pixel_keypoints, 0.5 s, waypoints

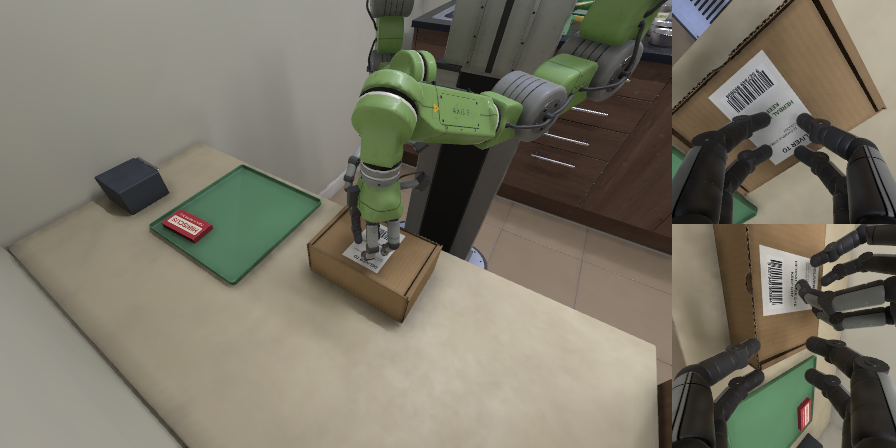R 55 -69 640, -38 92 10, -41 -7 -91, 43, tips 18 -30 147, 18 29 147, -18 29 147, -18 -29 146. L 66 36 570, 0 73 69, 26 66 -70, 25, tips 19 19 147, 18 -21 148, -18 -19 147, -18 19 146. Base. Camera 542, -2 -70 -71

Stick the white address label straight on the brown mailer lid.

R519349552505432560490421541t500492500i500509500m500509500r500491500 L550443557546529554539508545i500502498m500501500r500500500 B500500500
